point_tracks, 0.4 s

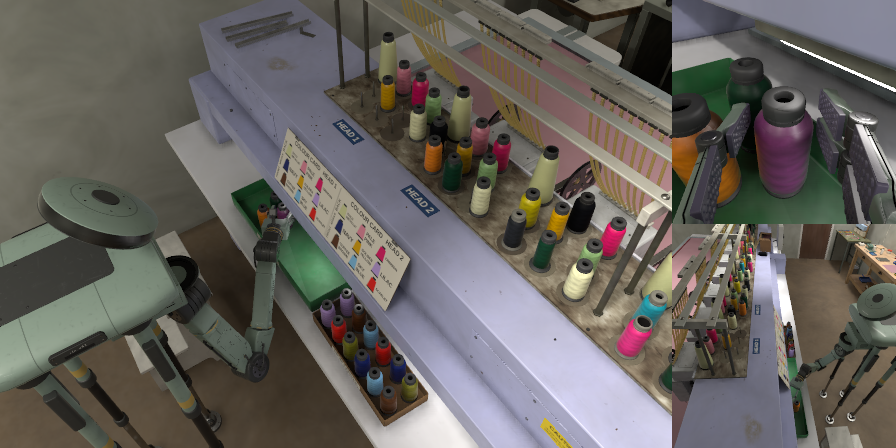R -187 -49 2017, 12 -56 82, 99 4 -12, 57. Base. Camera 1561, -7 -66 -75
0: (274.8, 228.2, 1.918)
1: (271.2, 208.7, 2.022)
2: (292.6, 209.4, 2.012)
base: (0.000, 0.000, 0.000)

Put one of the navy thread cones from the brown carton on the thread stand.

0: (272.1, 236.9, 1.857)
1: (264.3, 217.5, 1.959)
2: (286.7, 216.3, 1.956)
